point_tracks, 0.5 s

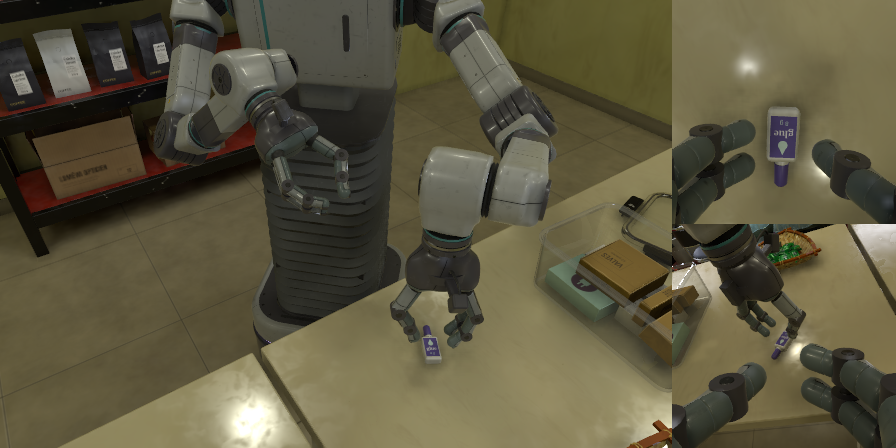R -8 -40 736, 58 78 -22, -81 53 -27, 20, tips 0 -20 146, 12 18 147, -12 18 147. L 135 150 720, 0 84 55, -100 1 -2, 34, tips 0 26 145, 12 -25 146, -12 -25 146. Camera 610, -2 -78 -62
0: (281.7, 131.7, 0.762)
1: (340.8, 187.7, 0.741)
2: (317.7, 202.3, 0.731)
3: (0.000, -0.020, 0.146)
4: (0.012, 0.018, 0.147)
5: (-0.012, 0.018, 0.147)
10: (442.1, 262.4, 0.654)
11: (412.7, 331.6, 0.719)
12: (451.9, 330.9, 0.720)
13: (0.000, 0.026, 0.145)
14: (0.012, -0.025, 0.146)
15: (-0.012, -0.025, 0.146)

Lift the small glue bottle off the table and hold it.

0: (281.9, 131.4, 0.762)
1: (340.9, 187.4, 0.742)
2: (317.9, 201.9, 0.731)
3: (0.000, -0.020, 0.145)
4: (0.012, 0.017, 0.146)
5: (-0.012, 0.017, 0.146)
10: (440.4, 282.9, 0.659)
11: (411.1, 343.9, 0.733)
12: (450.4, 342.8, 0.734)
13: (0.000, 0.027, 0.146)
